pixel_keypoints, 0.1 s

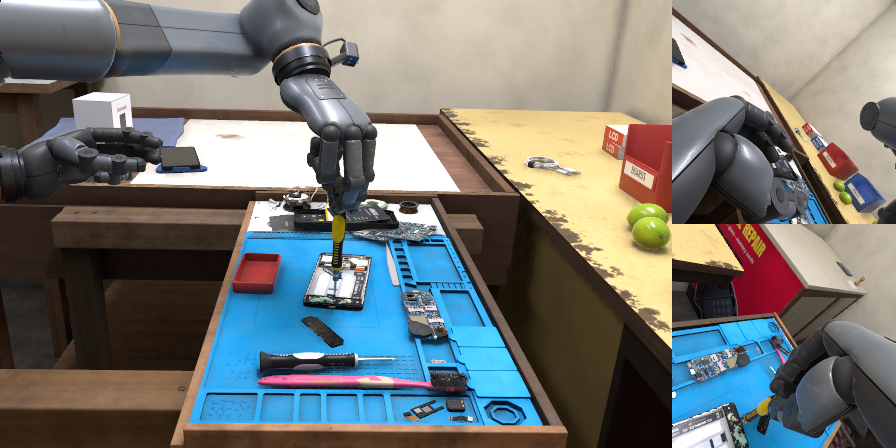R 7 -28 689, -2 96 28, 53 24 -81, 4, tips 17 34 123, 24 55 125, 6 56 124, -14 43 56. L -237 -82 763, 99 11 -2, -6 40 -91, 42, tips 17 -17 124, 26 -76 124, 6 -75 124, -13 -41 66. Camera 353, 3 -93 -36

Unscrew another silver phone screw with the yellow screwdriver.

R509295499502459497512464502t500507498i500496499m500496498r500500500 L210383500t500500500i500500500m500500500r500500500
